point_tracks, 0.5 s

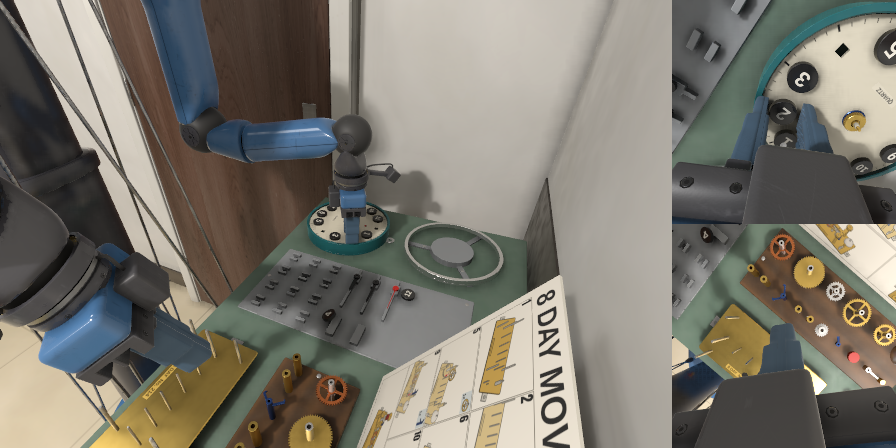R -142 127 331, 42 62 66, 43 50 -75, 0. L 34 19 748, 2 81 58, -6 -58 81, 29. Base. Camera 477, -2 -83 -56
0: (77.8, 292.5, 0.252)
1: (189.7, 344.4, 0.338)
2: (191.8, 360.5, 0.323)
10: (350.4, 184.1, 0.678)
11: (349.1, 225.1, 0.768)
12: (351.4, 238.5, 0.728)
base: (0.000, 0.000, 0.000)

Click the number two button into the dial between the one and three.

0: (77.9, 292.6, 0.252)
1: (189.8, 344.5, 0.338)
2: (191.9, 360.6, 0.323)
10: (351.2, 181.2, 0.678)
11: (349.6, 225.6, 0.759)
12: (351.1, 234.3, 0.732)
